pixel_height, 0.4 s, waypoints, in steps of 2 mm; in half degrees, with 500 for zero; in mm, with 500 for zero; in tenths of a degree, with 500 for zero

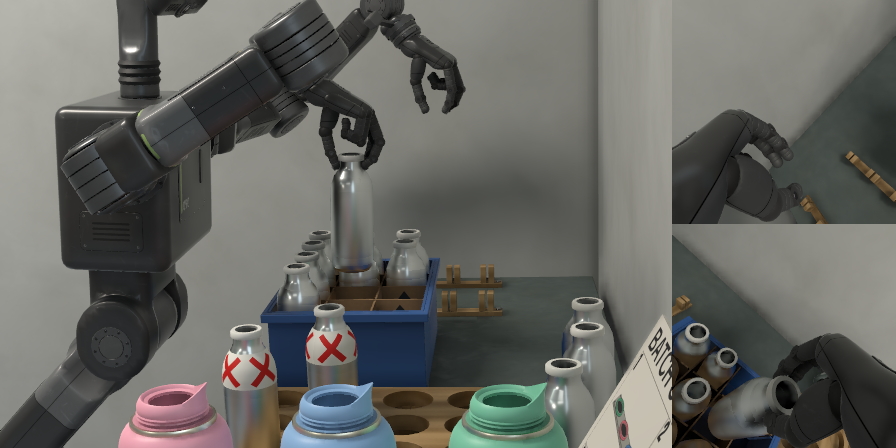R 11 274 1765, 0 100 0, 100 0 0, 30, tips 15 23 124, 24 67 125, 6 68 126, -10 43 56, -22 42 51. L 178 231 2109, 0 100 0, -92 0 39, 26, tips 15 -27 124, 21 -68 126, 4 -67 125, -9 -33 67, -20 -33 62. Base. Camera 1384, -1 21 98, 100 5 0

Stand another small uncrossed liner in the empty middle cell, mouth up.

R350217508498500496485t501514497i499495499m500491497r499500500l500500500 L435105577500500500499t501499499i500500500m500501499r499500501l500500500 B500500500
